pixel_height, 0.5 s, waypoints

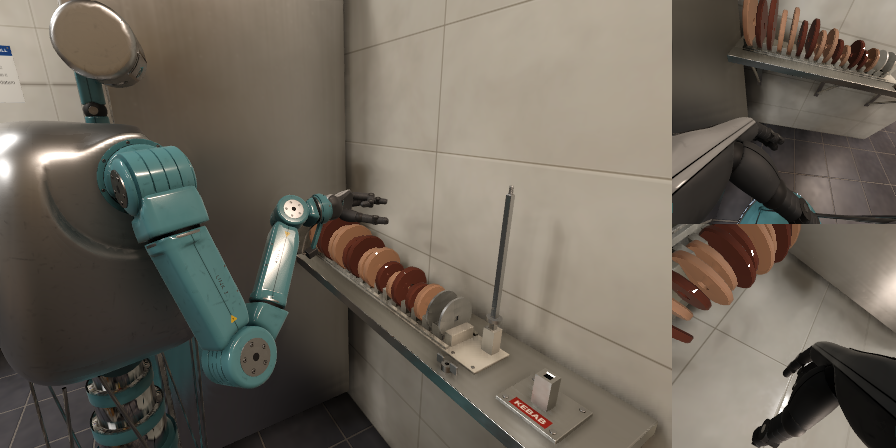R 101 217 777, 99 13 -8, 10 -22 97, 54, tips 15 -2 125, 15 90 125, 6 44 75. L -373 452 835, 31 65 -69, -59 -44 -68, 96, tips 15 12 123, 21 -106 124, 4 -106 125. Base. Camera 509, -1 31 95, 100 2 0

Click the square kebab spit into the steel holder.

R413223262491542504472t500519500i500479500m501500500 L199291058501500500500 B500500500
